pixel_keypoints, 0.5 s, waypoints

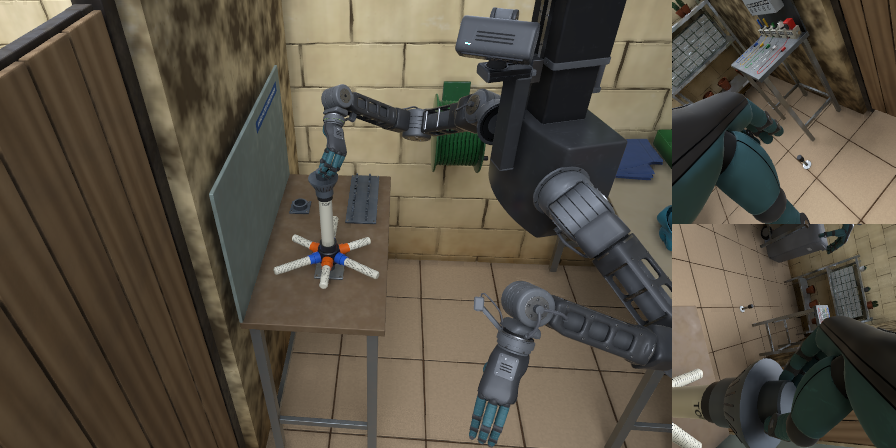R -32 -160 1559, -45 81 37, 39 55 -73, 35, tips 14 22 124, 17 71 125, 3 72 125, -12 65 121. L 280 348 973, 0 79 61, 45 -55 71, 96, tips 15 12 123, 21 -106 124, 4 -106 125, -13 -107 122. Base. Camera 2054, -4 -78 -62

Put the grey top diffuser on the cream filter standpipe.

R507378508486424505491434512t507550475i503468487m502480492r500499500 L659715500 B500500500
